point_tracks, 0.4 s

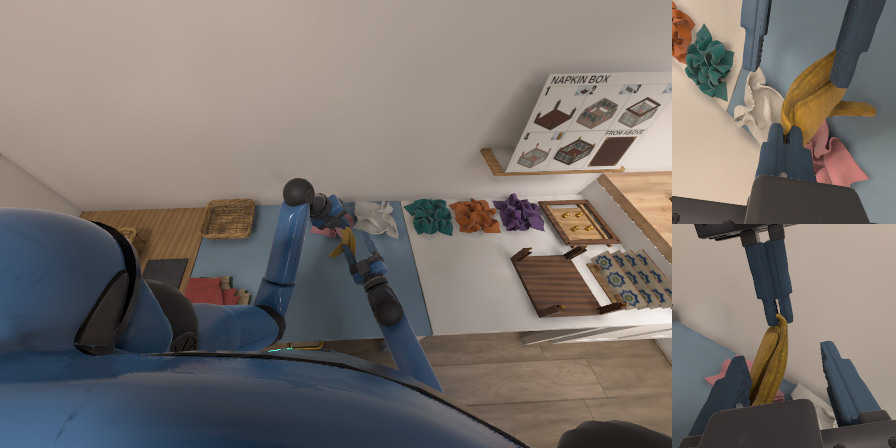R 62 57 749, -34 -78 52, 79 -54 -29, 62. L 25 -2 755, 51 31 80, -79 54 29, 3. Base. Camera 1690, 0 -56 -83
0: (371.2, 276.3, 0.686)
1: (344.5, 248.2, 0.761)
2: (366.0, 234.5, 0.737)
10: (321.8, 208.5, 0.659)
11: (340.2, 224.5, 0.759)
12: (346.1, 220.4, 0.752)
base: (0.000, 0.000, 0.000)

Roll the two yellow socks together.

0: (367.0, 266.5, 0.702)
1: (341.2, 239.9, 0.777)
2: (362.3, 226.3, 0.753)
10: (321.8, 208.5, 0.659)
11: (340.4, 224.3, 0.759)
12: (345.9, 220.6, 0.752)
